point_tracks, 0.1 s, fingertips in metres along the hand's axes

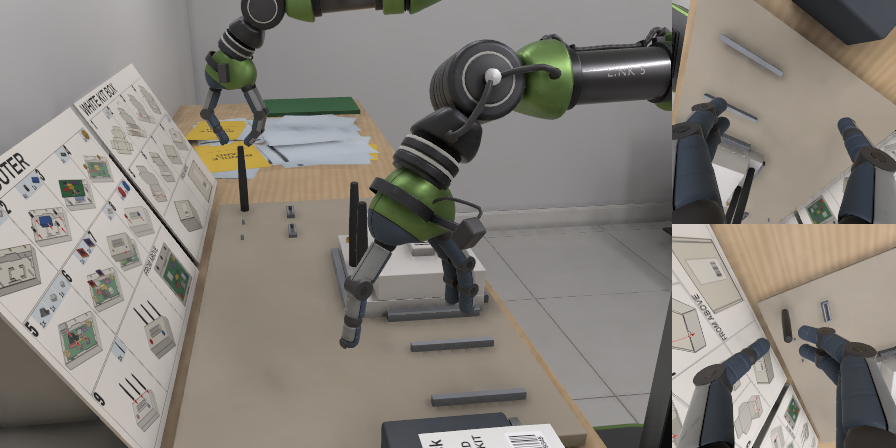R -179 -159 1130, 4 93 37, 99 2 -16, 31, tips 0 -24 145, 12 24 146, -12 24 146. L 74 92 640, 1 93 38, -86 21 -48, 122, tips 0 70 145, 12 -69 146, -12 -69 146. Base. Camera 435, -1 -93 -38
0: (229.3, 67.4, 1.087)
1: (222.2, 135.1, 1.135)
2: (249.5, 135.2, 1.126)
3 thumb: (0.000, -0.024, 0.145)
4 index: (0.012, 0.024, 0.146)
5 middle: (-0.012, 0.024, 0.146)
10: (410.9, 202.5, 0.595)
11: (348.5, 332.6, 0.606)
12: (460.0, 294.3, 0.674)
13 thumb: (0.000, 0.070, 0.145)
14 index: (0.012, -0.069, 0.146)
15 middle: (-0.012, -0.069, 0.146)
base: (0.000, 0.000, 0.000)

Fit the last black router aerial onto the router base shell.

0: (229.6, 69.3, 1.087)
1: (222.7, 136.9, 1.135)
2: (249.5, 137.0, 1.127)
4 index: (0.012, 0.023, 0.146)
5 middle: (-0.012, 0.023, 0.146)
10: (411.1, 202.5, 0.595)
11: (348.8, 332.6, 0.606)
12: (460.1, 294.3, 0.674)
14 index: (0.012, -0.069, 0.147)
